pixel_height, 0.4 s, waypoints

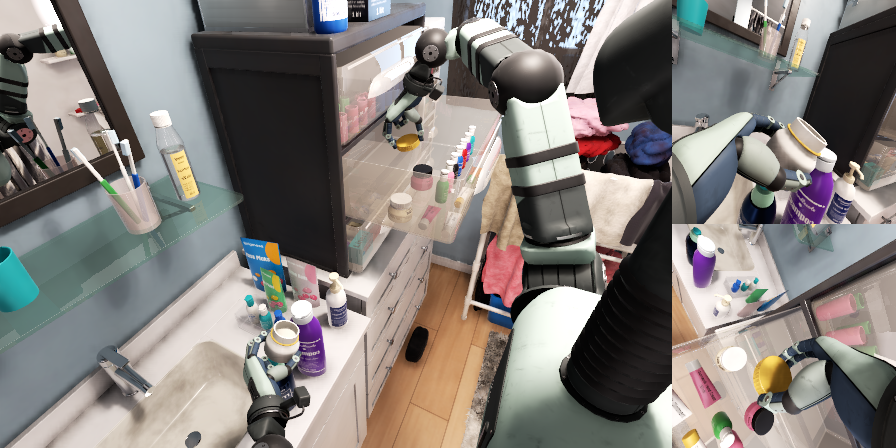R 145 343 774, 31 95 5, -92 29 25, 46, tips 13 9 105, 20 69 105, 5 68 105, -9 35 48. L -142 574 388, 37 30 88, 86 24 -45, 56, tips 12 -6 105, 20 -74 105, 6 -74 105, -9 -36 46. Camera 774, -4 60 80, 100 7 0

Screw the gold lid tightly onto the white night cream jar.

R389149443473454509485t502532492i498483497m500484496r500500500 L281345201500500500485t503466493i499518499m500517497r500500500
